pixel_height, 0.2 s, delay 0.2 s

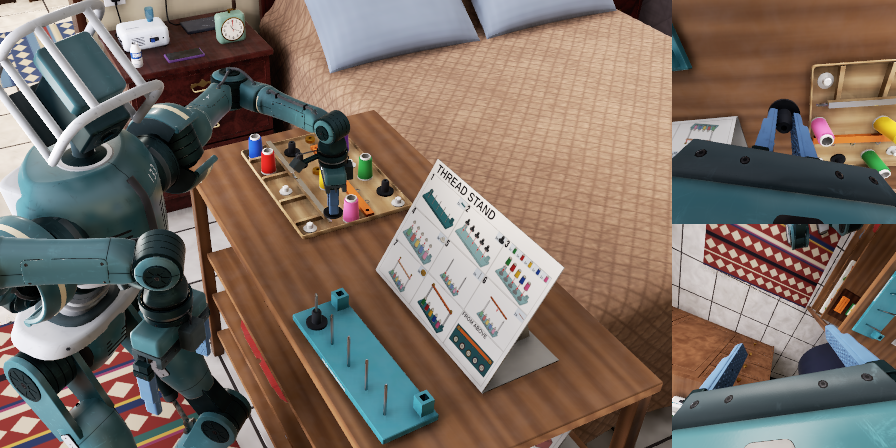R -222 850 782, 0 100 0, 43 0 90, 110. L -10 1092 1529, 0 100 0, -15 0 99, 20. Base. Camera 1220, 0 60 80, 100 0 0

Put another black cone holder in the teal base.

R178374369 L332227139499500500481
